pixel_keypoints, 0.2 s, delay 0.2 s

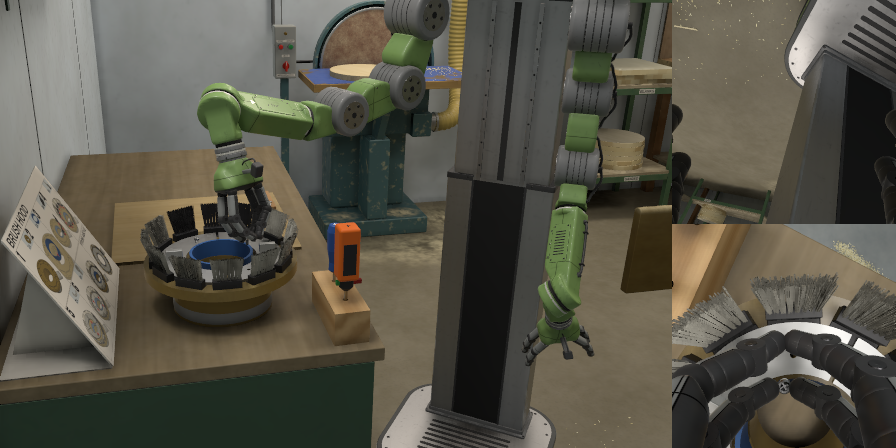R -168 19 1423, 22 97 13, -74 26 -62, 0, tips 18 -6 146, 18 8 146, -18 11 147, -18 -11 147. L 541 309 1764, 22 61 76, -97 18 13, 126, tips 18 74 147, 18 -74 147, -18 -74 147, -18 74 147. Base. Camera 1577, 2 -93 -37

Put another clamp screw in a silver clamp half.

R402447497420533495411537495t500503499i500497499m500494498r500508497 L720650500 B500500500
